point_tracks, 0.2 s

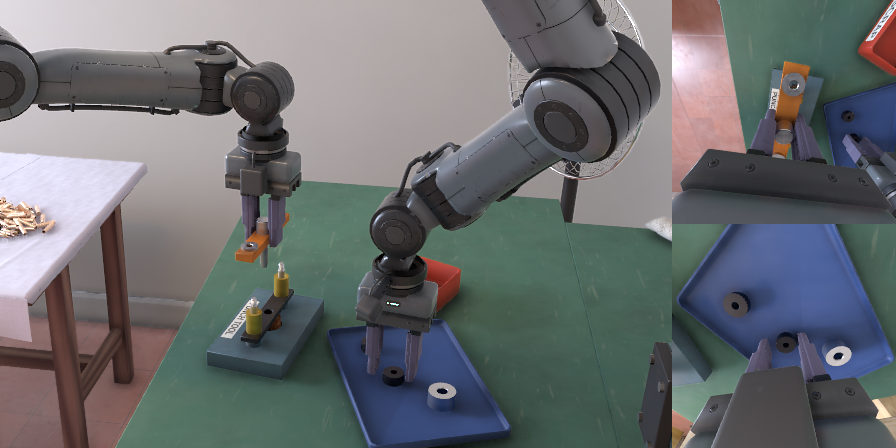R 75 187 1201, -3 91 42, 96 15 -25, 40. L -102 14 1287, -3 91 42, 96 15 -26, 25. Base. Camera 702, 3 -91 -42
0: (397.4, 284.8, 1.151)
1: (370.0, 359.9, 1.209)
2: (414.0, 368.5, 1.194)
10: (262.4, 153.8, 1.237)
11: (278.0, 235.5, 1.282)
12: (248.0, 230.7, 1.293)
base: (0.000, 0.000, 0.000)

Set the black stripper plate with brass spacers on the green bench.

0: (386.4, 259.6, 1.146)
1: (358.0, 336.0, 1.204)
2: (405.0, 344.9, 1.188)
10: (260.0, 143.9, 1.265)
11: (272.1, 223.6, 1.312)
12: (249.4, 220.1, 1.320)
